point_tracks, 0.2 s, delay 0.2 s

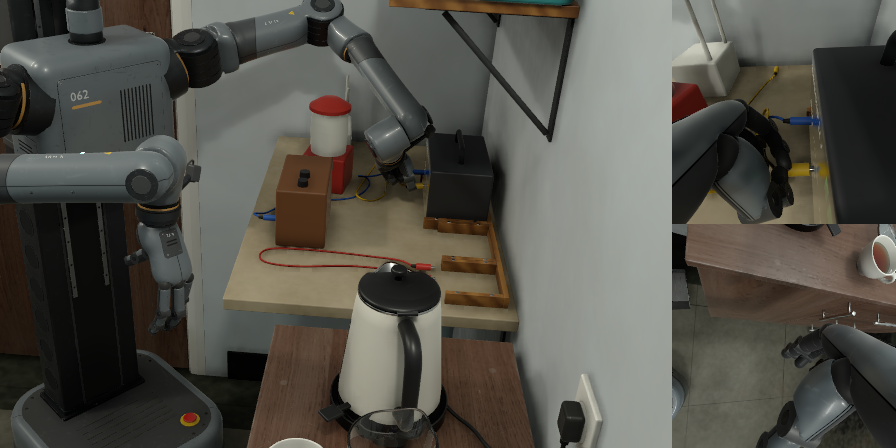R -288 103 1236, -55 57 61, 58 79 -22, 96, tips 17 -13 122, 29 106 124, 6 107 124, -18 107 121. L 168 -85 1762, 46 71 54, 31 44 -84, 0, tips 16 -39 106, 24 -48 107, 6 -44 71, -13 -40 63. Base. Camera 798, 5 -88 -48
0: (183.7, 246.6, 1.163)
1: (131.2, 259.3, 1.249)
2: (170.2, 319.1, 1.224)
3: (0.017, -0.013, 0.122)
4: (0.029, 0.106, 0.124)
5: (0.006, 0.107, 0.124)
6: (-0.018, 0.107, 0.121)
10: (387.7, 143.8, 1.697)
11: (412.1, 186.8, 1.753)
12: (408.5, 183.2, 1.770)
13: (0.016, -0.039, 0.106)
14: (0.024, -0.048, 0.107)
15: (0.006, -0.044, 0.071)
16: (-0.013, -0.040, 0.063)
base: (0.000, 0.000, 0.000)

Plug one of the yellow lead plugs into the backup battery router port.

0: (185.2, 246.9, 1.163)
1: (132.5, 259.6, 1.249)
2: (171.5, 319.5, 1.224)
6: (-0.018, 0.107, 0.122)
10: (390.3, 145.1, 1.699)
11: (414.3, 188.1, 1.755)
12: (410.7, 184.5, 1.772)
13: (0.018, -0.044, 0.105)
14: (0.024, -0.044, 0.105)
15: (0.006, -0.044, 0.070)
16: (-0.013, -0.041, 0.062)
